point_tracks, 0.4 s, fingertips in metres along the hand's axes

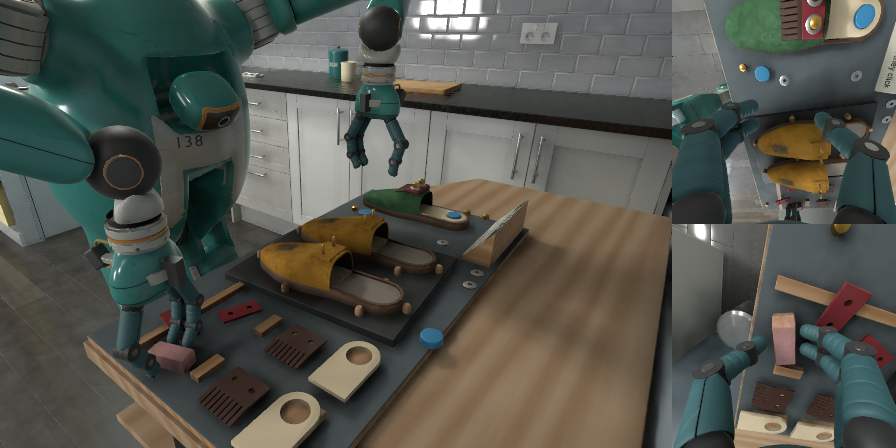R -206 152 518, 2 90 43, 31 -41 86, 36, tips 0 -27 145, 12 26 146, -12 26 146. L 75 -118 819, 0 90 43, 72 30 -63, 62, tips 0 43 146, 12 -36 147, -12 -36 147. Base. Camera 1192, 0 -90 -43
0: (145.3, 262.9, 0.467)
1: (150.0, 364.1, 0.494)
2: (179.9, 333.8, 0.542)
3 thumb: (0.000, -0.027, 0.145)
4 index: (0.012, 0.026, 0.146)
5 middle: (-0.012, 0.026, 0.146)
10: (376.7, 97.5, 0.768)
11: (391.1, 166.4, 0.793)
12: (357.9, 157.5, 0.845)
13 thumb: (0.000, 0.043, 0.146)
14 index: (0.012, -0.036, 0.147)
15 middle: (-0.012, -0.036, 0.147)
base: (0.000, 0.000, 0.000)

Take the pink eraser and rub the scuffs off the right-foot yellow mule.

0: (145.3, 262.8, 0.467)
1: (149.8, 364.1, 0.494)
2: (180.0, 333.6, 0.542)
3 thumb: (0.000, -0.028, 0.145)
10: (369.7, 116.1, 0.819)
11: (385.1, 176.9, 0.862)
12: (350.0, 173.9, 0.878)
13 thumb: (0.000, 0.036, 0.146)
14 index: (0.012, -0.033, 0.147)
15 middle: (-0.012, -0.033, 0.147)
